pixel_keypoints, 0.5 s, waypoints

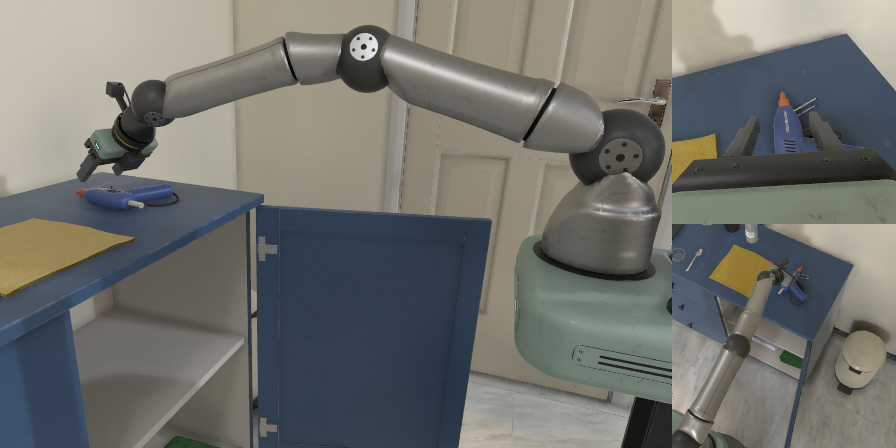R -456 -102 959, -68 45 57, 52 -25 82, 64. Base. Camera 1099, 4 -95 -32

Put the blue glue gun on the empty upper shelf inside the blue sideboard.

R288397527242451525280438524 B500500500
